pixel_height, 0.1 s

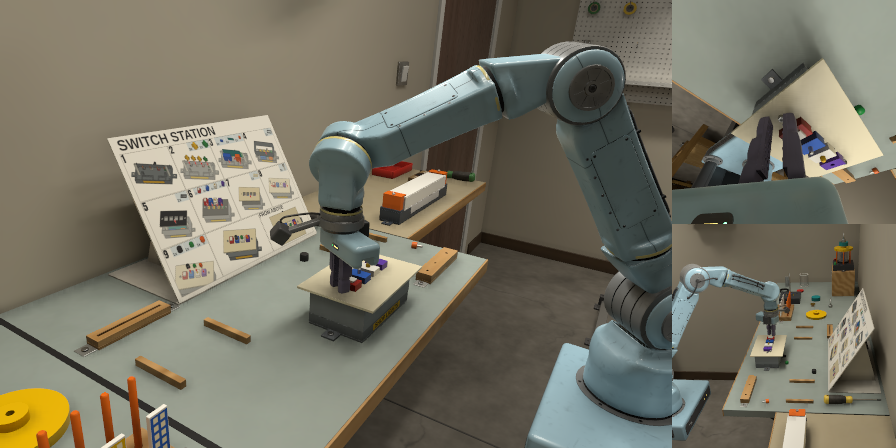R 20 348 700, 1 100 1, -50 0 87, 13. Camera 437, 2 34 94, 100 -5 0

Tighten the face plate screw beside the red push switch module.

R338269102500488500516
